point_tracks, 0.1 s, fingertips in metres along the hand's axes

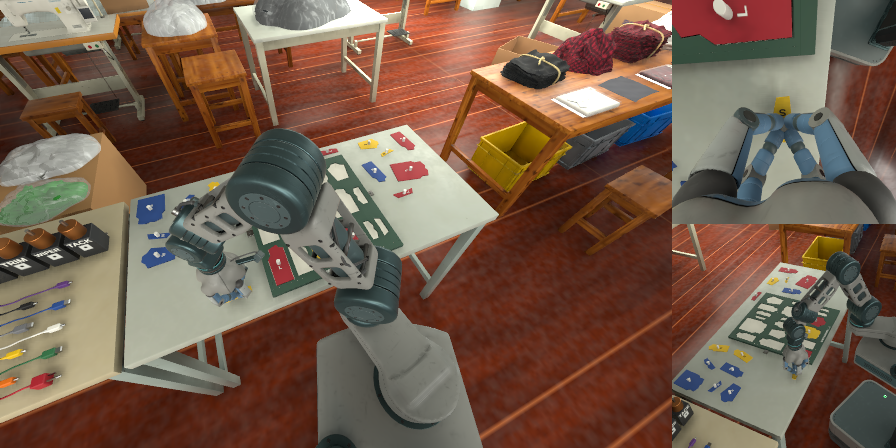R -275 182 709, -1 59 81, -42 73 -54, 5, tips 0 -13 157, 13 0 157, 0 11 157, -11 0 157. Base. Head -4 54. Camera 722, 0 -59 -81
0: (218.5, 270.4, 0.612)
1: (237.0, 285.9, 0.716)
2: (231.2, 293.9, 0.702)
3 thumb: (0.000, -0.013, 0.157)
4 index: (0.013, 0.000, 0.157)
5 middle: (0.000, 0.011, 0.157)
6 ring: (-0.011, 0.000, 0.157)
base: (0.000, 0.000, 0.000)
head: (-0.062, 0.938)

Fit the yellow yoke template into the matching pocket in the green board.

0: (226.5, 262.1, 0.606)
1: (243.8, 279.9, 0.708)
2: (238.7, 286.0, 0.697)
3 thumb: (0.000, 0.008, 0.144)
4 index: (-0.017, 0.000, 0.136)
5 middle: (0.000, -0.021, 0.135)
6 ring: (0.019, 0.000, 0.136)
